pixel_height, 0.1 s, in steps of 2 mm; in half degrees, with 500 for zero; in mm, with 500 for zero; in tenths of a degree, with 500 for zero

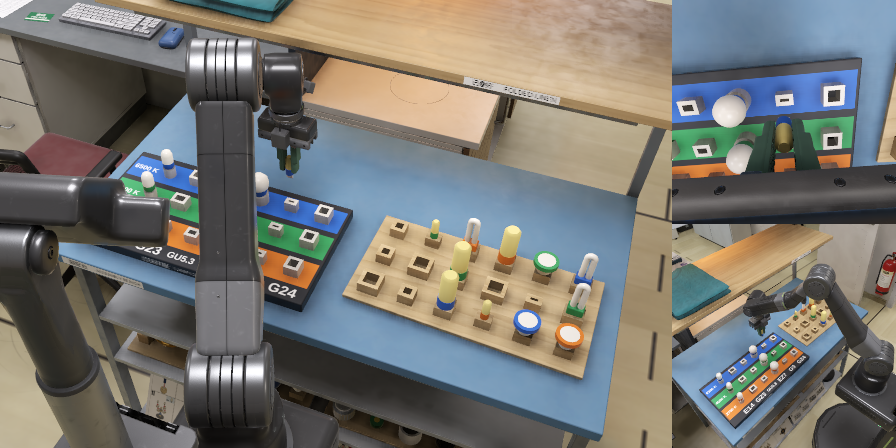R -89 988 1154, 0 100 0, 93 0 -37, 15. Base. Camera 1997, 1 71 70, 100 -1 0

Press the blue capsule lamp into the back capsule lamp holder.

R289164504500500500485 B500500500
